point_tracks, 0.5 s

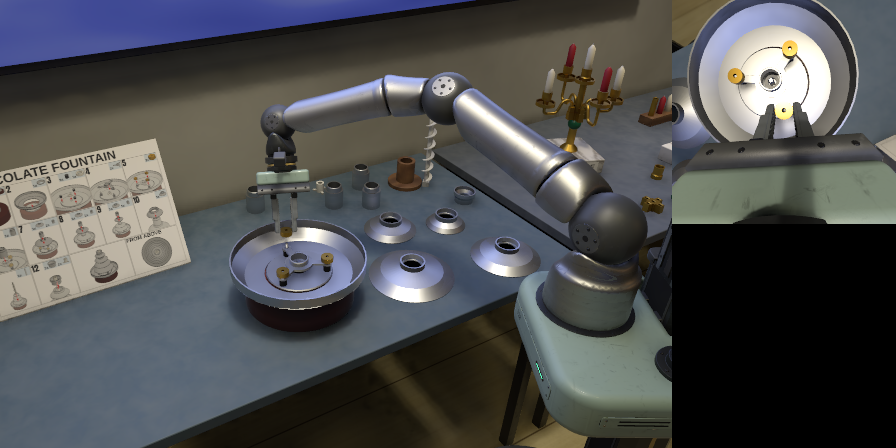R -108 6 1320, 6 99 8, -99 7 -13, 25. Base. Camera 874, 1 -84 -54
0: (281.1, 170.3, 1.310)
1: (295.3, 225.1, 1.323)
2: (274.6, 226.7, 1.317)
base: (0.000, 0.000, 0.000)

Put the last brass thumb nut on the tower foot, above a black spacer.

0: (281.0, 174.0, 1.314)
1: (292.5, 228.8, 1.327)
2: (277.6, 230.0, 1.323)
